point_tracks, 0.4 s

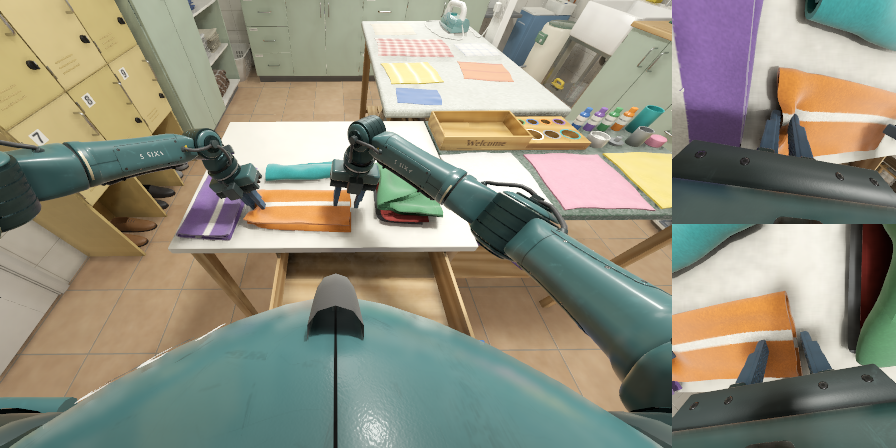R 28 -60 661, -16 58 79, 99 9 14, 46. L -213 -51 673, 32 55 77, 95 -19 -25, 12. Base. Head 0 52. Camera 1334, 0 -62 -78
0: (355.5, 166.6, 0.566)
1: (333.2, 199.5, 0.657)
2: (357.2, 202.1, 0.665)
10: (228.6, 173.3, 0.580)
11: (262.3, 203.1, 0.669)
12: (252.0, 205.6, 0.677)
base: (0.000, 0.000, 0.000)
head: (-0.001, 0.901)

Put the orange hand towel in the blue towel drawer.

0: (355.4, 168.5, 0.570)
1: (333.2, 200.9, 0.661)
2: (357.0, 203.4, 0.670)
10: (228.8, 174.0, 0.582)
11: (261.2, 204.0, 0.671)
12: (252.9, 206.0, 0.678)
